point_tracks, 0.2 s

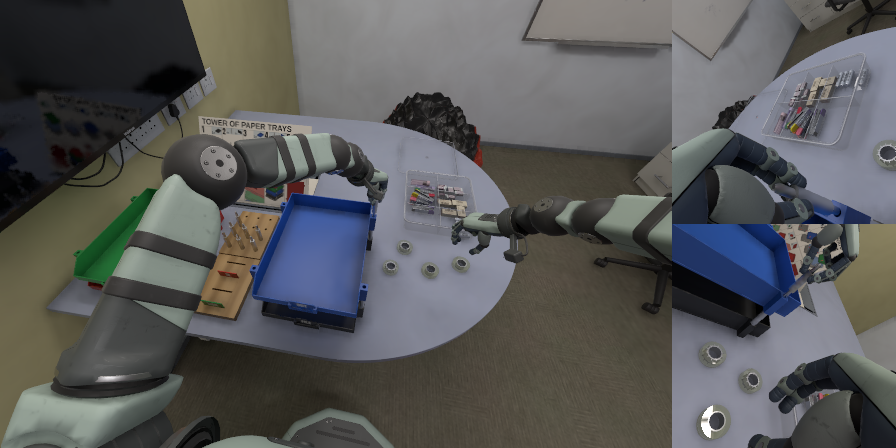R 314 52 630, 0 67 75, -61 -59 53, 29, tips 13 18 104, 20 60 106, 6 60 105, -9 34 55. L 108 -67 702, 6 66 75, -67 58 -46, 6, tips 13 -28 105, 20 -47 106, 6 -47 105, -9 -36 47. Base. Camera 708, 0 -66 -75
0: (485.3, 209.4, 0.540)
1: (473.1, 250.8, 0.617)
2: (455.4, 237.9, 0.643)
3: (0.013, 0.018, 0.104)
4: (0.020, 0.060, 0.106)
5: (0.006, 0.060, 0.105)
6: (-0.009, 0.034, 0.055)
10: (377.4, 161.6, 0.612)
11: (371.8, 201.1, 0.696)
12: (377.6, 195.9, 0.708)
13: (0.013, -0.028, 0.105)
14: (0.020, -0.047, 0.106)
15: (0.006, -0.047, 0.105)
16: (-0.009, -0.036, 0.047)
base: (0.000, 0.000, 0.000)

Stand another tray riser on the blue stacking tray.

0: (485.2, 209.4, 0.540)
1: (473.1, 250.8, 0.617)
2: (455.4, 237.9, 0.643)
3: (0.013, 0.019, 0.105)
4: (0.020, 0.061, 0.106)
10: (376.5, 166.0, 0.622)
11: (371.7, 203.8, 0.707)
12: (376.1, 199.9, 0.717)
13: (0.015, -0.038, 0.102)
14: (0.018, -0.039, 0.103)
15: (0.005, -0.046, 0.105)
